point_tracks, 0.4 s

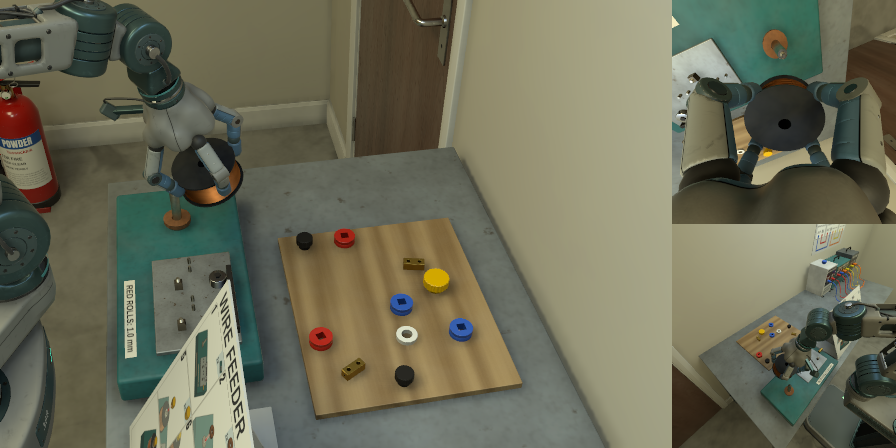R -199 -85 1242, 21 57 79, 77 -59 23, 84, tips 0 -50 157, 52 0 157, 0 52 157, -51 0 157. Base. Camera 959, 2 -74 -67
0: (175.0, 113.0, 1.147)
1: (175.8, 186.7, 1.230)
2: (231.1, 147.0, 1.254)
3: (0.000, -0.050, 0.157)
4: (0.052, 0.000, 0.157)
5: (0.000, 0.052, 0.157)
6: (-0.051, 0.000, 0.157)
base: (0.000, 0.000, 0.000)

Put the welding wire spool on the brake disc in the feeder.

0: (165.9, 93.6, 1.166)
1: (155.2, 172.2, 1.228)
2: (201.9, 144.6, 1.272)
3: (0.000, -0.021, 0.148)
4: (0.009, 0.000, 0.141)
5: (0.000, 0.008, 0.141)
6: (-0.008, 0.000, 0.141)
